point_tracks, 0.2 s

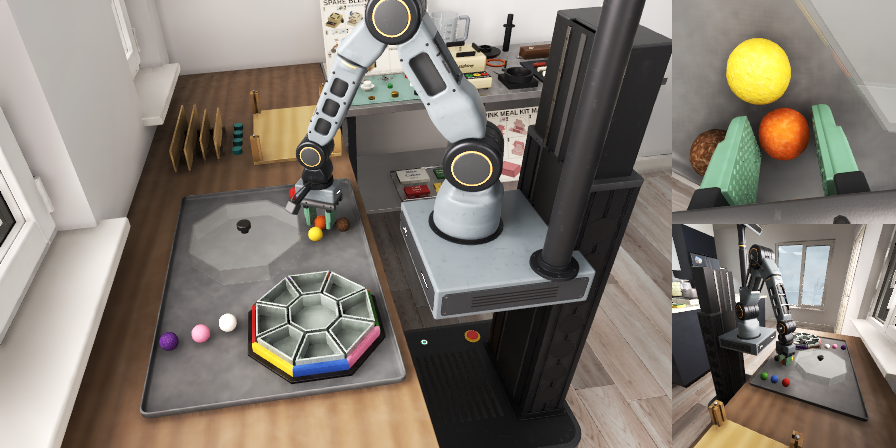R -35 -12 1236, 5 80 59, -93 -18 33, 39. Base. Camera 753, -5 -80 -59
0: (316.6, 175.0, 1.165)
1: (331.6, 220.4, 1.226)
2: (308.9, 215.9, 1.246)
base: (0.000, 0.000, 0.000)

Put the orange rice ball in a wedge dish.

0: (316.8, 175.0, 1.165)
1: (330.9, 220.2, 1.227)
2: (309.8, 216.0, 1.245)
